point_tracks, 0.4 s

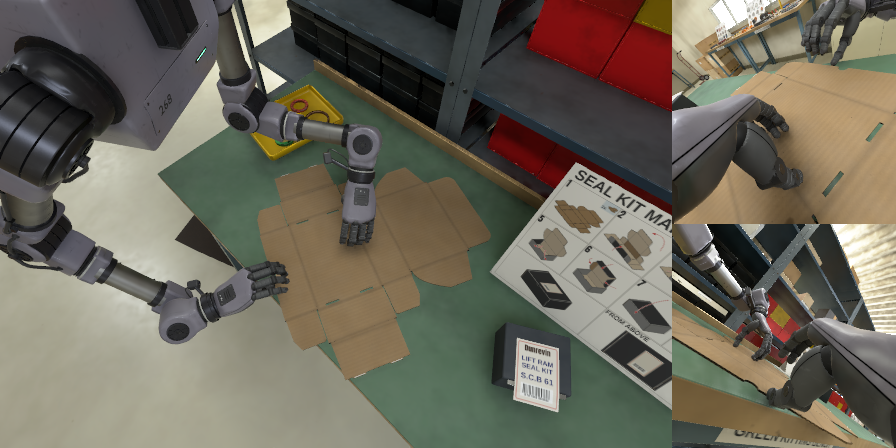R -140 126 879, 77 -1 63, 48 -64 -60, 49, tips 16 16 124, 23 79 126, 5 80 125, -14 80 122, -35 80 109. L 25 9 959, -12 53 84, 1 -84 54, 59, tips 15 -9 124, 24 -84 125, 5 -83 125, -14 -83 122, -36 -85 110. Base. Camera 841, -6 -52 -85
0: (224.3, 283.8, 0.803)
1: (268.6, 286.0, 0.899)
2: (280.0, 269.3, 0.858)
3: (0.016, 0.016, 0.124)
4: (0.023, 0.079, 0.126)
5: (0.005, 0.080, 0.125)
6: (-0.014, 0.080, 0.122)
7: (-0.035, 0.080, 0.109)
10: (352.6, 198.7, 0.859)
11: (345.0, 213.7, 0.980)
12: (345.1, 240.3, 0.938)
13: (0.015, -0.009, 0.124)
14: (0.024, -0.084, 0.125)
15: (0.005, -0.083, 0.125)
16: (-0.014, -0.083, 0.122)
17: (-0.036, -0.085, 0.110)
base: (0.000, 0.000, 0.000)

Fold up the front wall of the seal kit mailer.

0: (229.9, 280.6, 0.801)
1: (273.7, 283.3, 0.898)
2: (285.6, 265.8, 0.855)
3: (0.015, 0.013, 0.125)
6: (-0.014, 0.079, 0.122)
10: (352.2, 201.6, 0.867)
11: (343.7, 214.0, 0.990)
12: (343.7, 241.7, 0.949)
14: (0.023, -0.084, 0.125)
15: (0.005, -0.087, 0.127)
16: (-0.014, -0.086, 0.123)
